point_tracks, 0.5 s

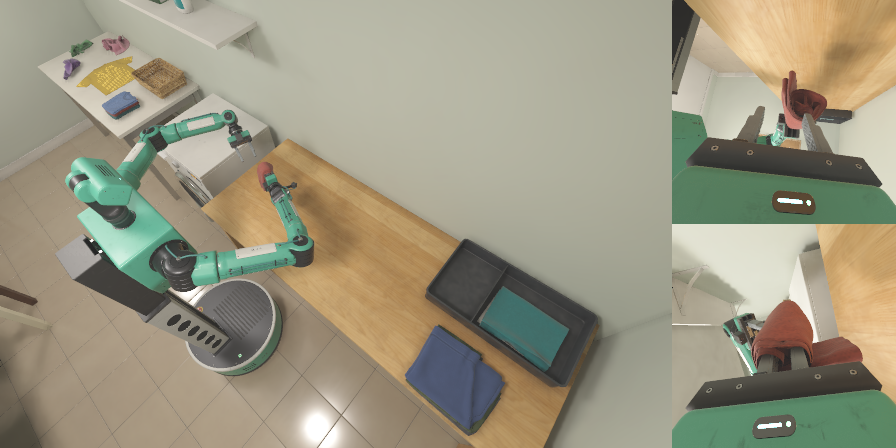R -345 -253 1588, -45 -65 61, 11 64 76, 17. L -443 -338 1609, 42 90 10, 88 -43 18, 56. Base. Camera 1415, -8 -53 -84
0: (273.6, 186.2, 1.514)
1: (264.7, 169.4, 1.574)
2: (266.7, 174.9, 1.601)
10: (236.7, 134.0, 1.597)
11: (254.4, 153.1, 1.616)
12: (240.4, 159.0, 1.602)
base: (0.000, 0.000, 0.000)

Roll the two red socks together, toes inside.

0: (273.7, 186.2, 1.515)
1: (264.8, 169.3, 1.574)
2: (266.8, 175.0, 1.602)
10: (241.9, 142.7, 1.677)
11: (257.9, 158.8, 1.661)
12: (245.0, 164.4, 1.648)
